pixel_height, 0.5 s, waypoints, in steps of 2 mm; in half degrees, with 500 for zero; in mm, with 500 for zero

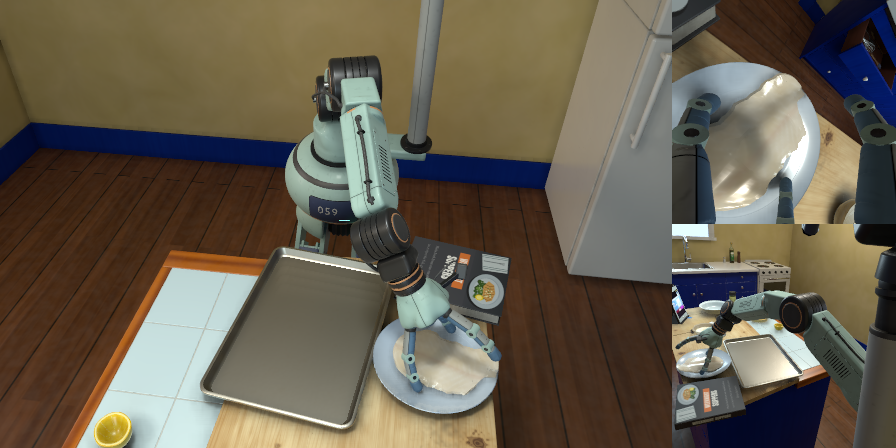R 207 776 619, 52 80 -30, -14 -27 -95, 142, tips 0 -83 145, 70 41 147, -69 43 146. Camera 1744, 1 62 78, 100 -1 0

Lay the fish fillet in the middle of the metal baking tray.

R446357475499500498442t500526505i469482504m529480506
